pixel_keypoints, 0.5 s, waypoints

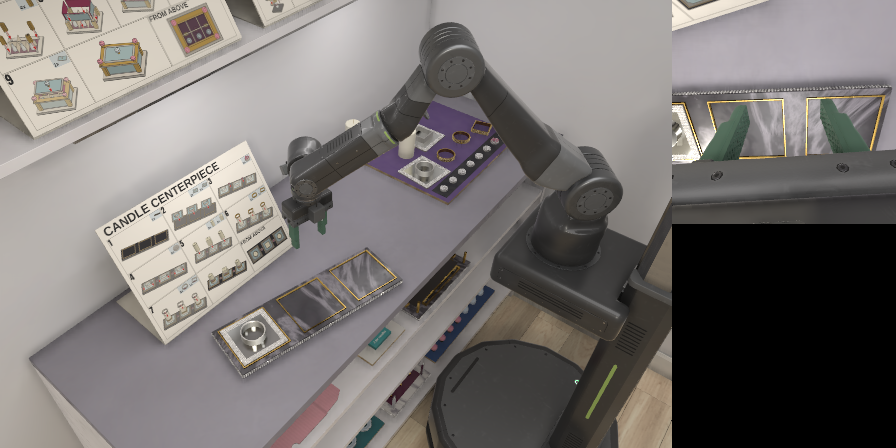R -64 27 1396, 0 73 68, 78 -43 46, 66. Base. Camera 1107, -1 -73 -68

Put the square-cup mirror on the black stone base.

R514378579500447575525425575 B500500500
